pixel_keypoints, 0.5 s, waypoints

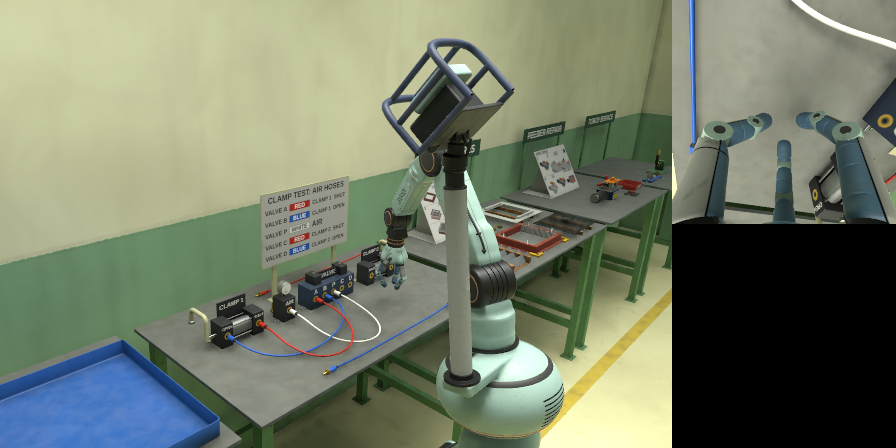R 199 210 2000, -4 93 37, -59 -32 74, 33, tips 0 -24 147, 21 12 147, -21 12 146. Base. Camera 932, 3 -95 -32

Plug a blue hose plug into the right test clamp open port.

R596543509595593508593585508i500500500m500500500
